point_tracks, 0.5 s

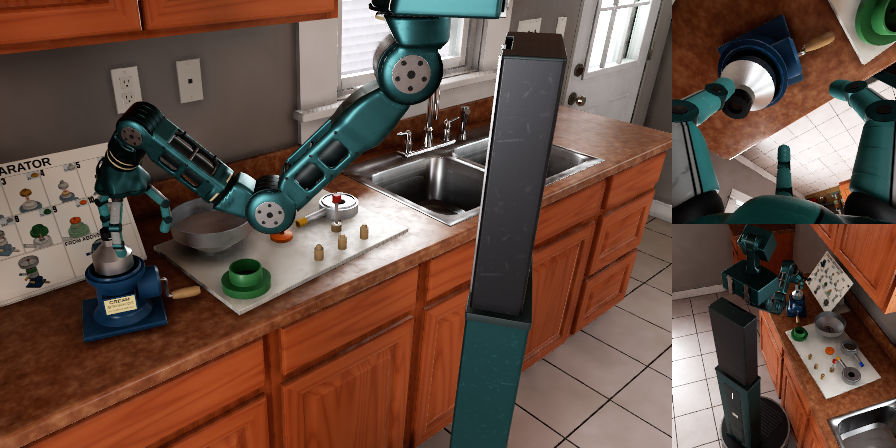R -399 19 1127, -1 88 47, 87 24 -43, 112, tips 0 -67 152, 54 31 152, -55 32 152. Base. Camera 752, 1 -89 -46
0: (121.0, 175.9, 1.071)
1: (107.2, 224.4, 1.155)
2: (155.5, 241.1, 1.099)
3: (0.000, -0.067, 0.152)
4: (0.054, 0.031, 0.152)
5: (-0.055, 0.032, 0.152)
base: (0.000, 0.000, 0.000)

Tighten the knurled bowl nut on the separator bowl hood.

0: (119.3, 184.5, 1.039)
1: (106.1, 234.2, 1.123)
2: (154.5, 251.1, 1.067)
3: (0.000, -0.060, 0.152)
